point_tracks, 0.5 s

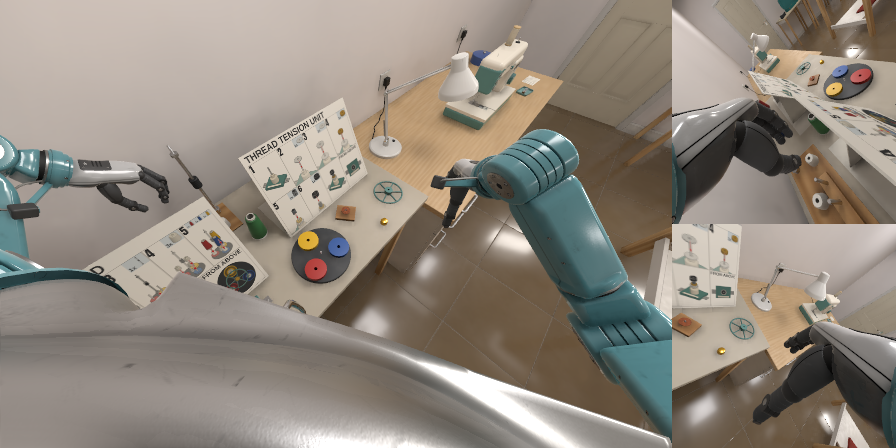R 247 -51 493, 0 54 84, 30 -81 51, 96, tips 15 -12 123, 21 106 124, 4 106 125. L -426 -51 519, 4 50 86, -76 57 -30, 29, tips 15 -25 124, 24 -69 125, 6 -69 125. Base. Head 17 58. Camera 1532, 0 -54 -84
0: (476.3, 157.1, 0.392)
1: (446.1, 221.0, 0.463)
2: (448.2, 181.2, 0.523)
3: (0.015, -0.012, 0.123)
4: (0.021, 0.106, 0.124)
5: (0.004, 0.106, 0.125)
10: (102.6, 162.7, 0.415)
11: (140.4, 206.7, 0.511)
12: (161.8, 195.2, 0.526)
13: (0.015, -0.025, 0.124)
14: (0.024, -0.069, 0.125)
15: (0.006, -0.069, 0.125)
base: (0.000, 0.000, 0.000)
head: (0.303, 1.004)

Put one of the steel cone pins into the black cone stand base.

0: (476.3, 157.0, 0.392)
1: (446.1, 220.9, 0.463)
2: (448.3, 181.1, 0.523)
10: (79.0, 193.8, 0.457)
11: (121.3, 227.4, 0.557)
12: (141.1, 216.6, 0.567)
15: (0.006, -0.068, 0.125)
